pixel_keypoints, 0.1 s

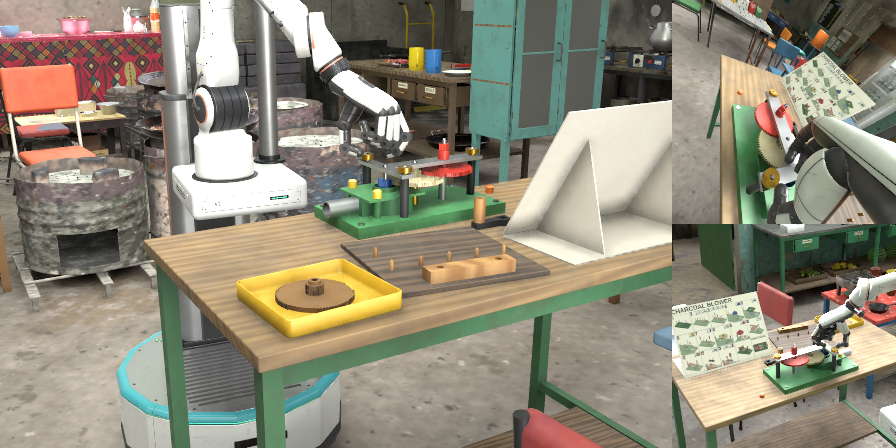R 79 -138 1608, -1 96 30, 97 8 -21, 22, tips 22 36 155, 24 96 156, 9 62 105, -14 57 94, -30 56 84. Base. Camera 440, -1 -96 -29

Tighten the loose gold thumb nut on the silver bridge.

R539316516529398515548399515t502501500i500501500m500500500r500500500l500500500 B500500500
